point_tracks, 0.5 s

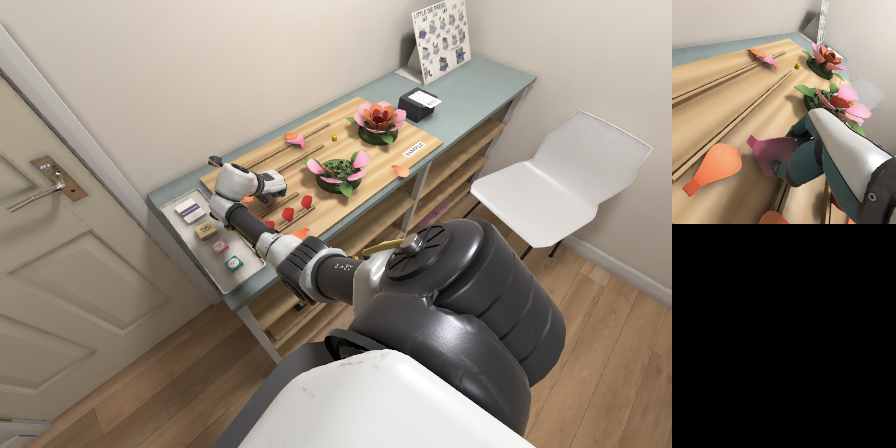R -204 -88 884, -9 46 88, 62 -67 42, 6, tips 15 25 123, 18 47 122, 7 44 65, -10 40 58, -21 40 53. Base. Head -53 53. Camera 691, 0 -60 -80
0: (265.0, 170.6, 0.779)
1: (266.8, 197.3, 0.879)
2: (272.7, 192.1, 0.890)
3: (0.015, 0.025, 0.123)
4: (0.018, 0.047, 0.122)
5: (0.007, 0.044, 0.065)
6: (-0.010, 0.040, 0.058)
7: (-0.021, 0.040, 0.053)
base: (0.000, 0.000, 0.000)
head: (-0.926, 0.919)

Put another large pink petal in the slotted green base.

0: (264.4, 168.4, 0.772)
1: (267.3, 194.8, 0.874)
2: (271.9, 190.8, 0.882)
3: (0.015, 0.032, 0.123)
4: (0.018, 0.042, 0.122)
5: (0.007, 0.044, 0.067)
6: (-0.010, 0.042, 0.059)
7: (-0.021, 0.040, 0.055)
